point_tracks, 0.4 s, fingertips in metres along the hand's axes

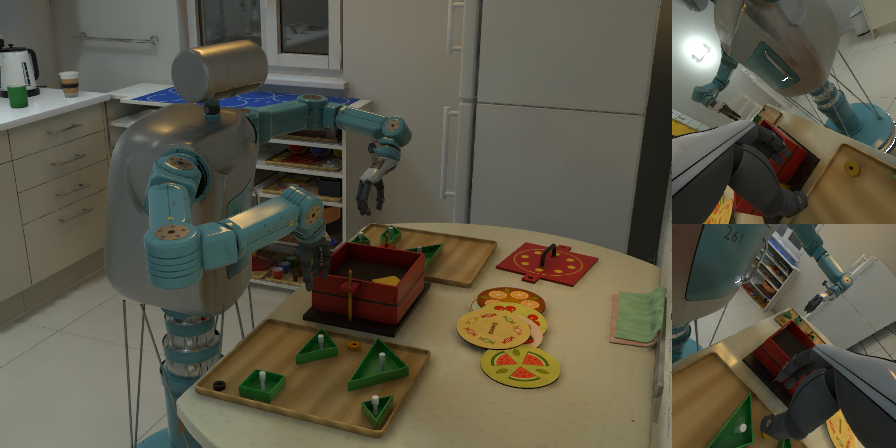R -45 114 1630, 1 94 35, 33 -33 88, 50, tips 15 14 125, 24 79 125, 6 79 125. L 98 -43 2085, 2 97 25, 59 -22 78, 50, tips 15 -14 124, 24 -80 126, 6 -79 125. Base. Camera 1614, -1 -94 -35
0: (312.4, 223.8, 1.588)
1: (307.8, 283.6, 1.599)
2: (319.5, 270.5, 1.661)
3 thumb: (0.015, 0.014, 0.125)
4 index: (0.024, 0.079, 0.125)
5 middle: (0.006, 0.079, 0.125)
10: (370.7, 163.2, 2.055)
11: (378.4, 204.4, 2.112)
12: (364.0, 209.6, 2.057)
13 thumb: (0.015, -0.014, 0.124)
14 index: (0.024, -0.080, 0.126)
15 middle: (0.006, -0.079, 0.125)
base: (0.000, 0.000, 0.000)

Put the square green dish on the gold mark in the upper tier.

0: (279.0, 243.0, 1.494)
1: (274.9, 306.4, 1.505)
2: (286.8, 291.3, 1.568)
10: (362.1, 156.7, 2.144)
11: (370.5, 195.2, 2.207)
12: (352.9, 200.4, 2.162)
